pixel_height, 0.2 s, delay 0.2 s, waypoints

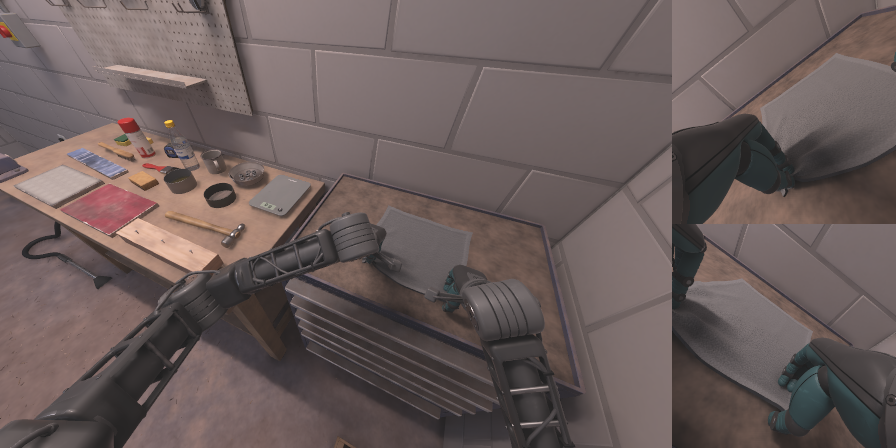R 263 499 233, 2 100 3, 45 -4 89, 36, tips 15 21 124, 21 72 125, 4 72 125, -13 72 122. L 94 495 343, 1 100 3, -45 3 -89, 0, tips 14 -38 125, 20 -52 126, 4 -52 126, -12 -47 122. Base. Head 24 47. Camera 595, 0 73 68, 100 0 0

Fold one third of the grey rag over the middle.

R447296092500500500491t500505500i500496500m500496500r500495500 L370256099500502500500t503479492i499514495m500506498r500500500 B500501500 E499500
